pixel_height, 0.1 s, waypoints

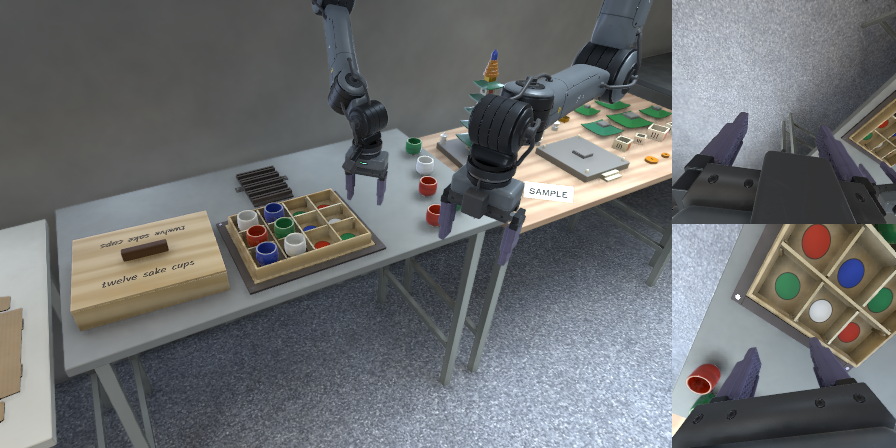R 71 677 1000, 0 100 0, -95 0 32, 66. L 223 502 607, 0 100 0, -78 0 62, 94. Base. Camera 770, 0 61 79, 100 0 0

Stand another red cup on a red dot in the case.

R385194093499500501500 L473241268 B500500500
